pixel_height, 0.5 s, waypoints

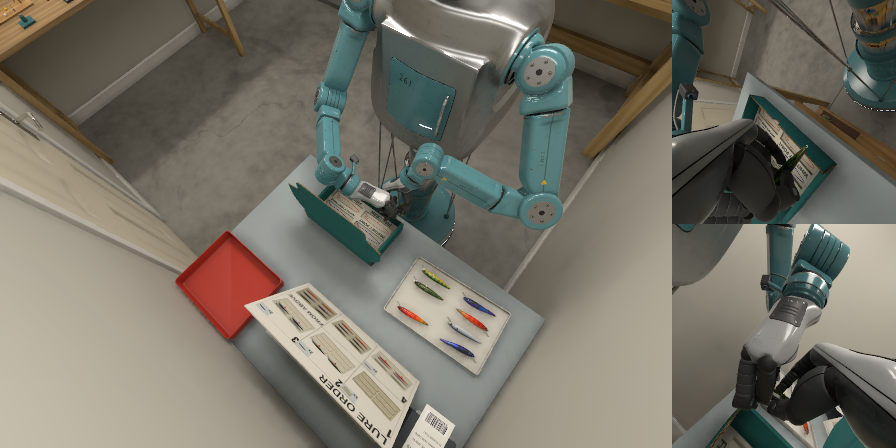R 66 881 413, 41 88 -24, 72 -47 -51, 4, tips 15 32 125, 16 59 126, 6 44 69. L 83 898 425, -2 83 -55, 73 -36 -58, 4, tips 17 -34 106, 18 -60 108, 6 -45 65. Base. Camera 1005, -10 91 40, 99 11 0

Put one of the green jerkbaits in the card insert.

R389213124500500500496t501507498i501494498m500500499 L394212107500500500502t500502501i500498500m500500500
